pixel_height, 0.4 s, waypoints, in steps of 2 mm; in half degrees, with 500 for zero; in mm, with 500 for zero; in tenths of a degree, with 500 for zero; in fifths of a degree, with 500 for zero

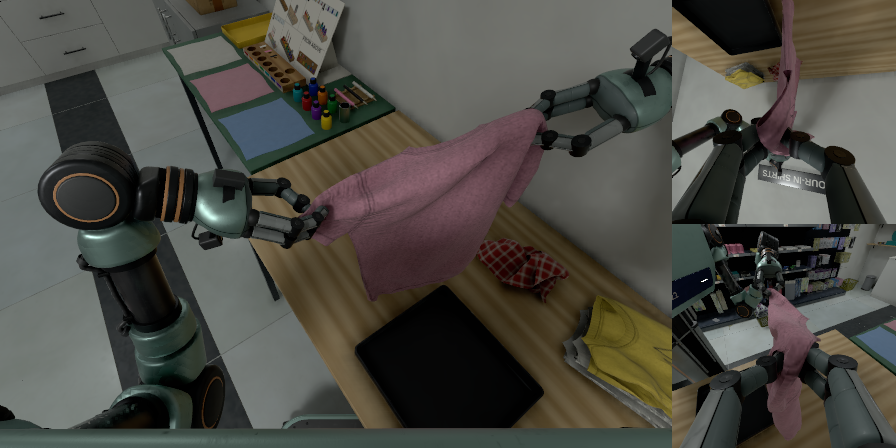R 261 280 343, -90 42 -13, -16 -4 99, 0, tips 0 -3 141, 12 7 145, -12 6 145. L -31 337 259, 86 47 21, -25 1 97, 0, tips 0 1 141, 12 -6 145, -12 -6 146. Base. Head 0 54. Camera 1512, 0 81 58, 100 0 0

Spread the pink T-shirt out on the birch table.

R518140608504507500500t500516490i500483492m500485492 L309212579499499503500t500484489i500518491m500518491 B500500500 E500500
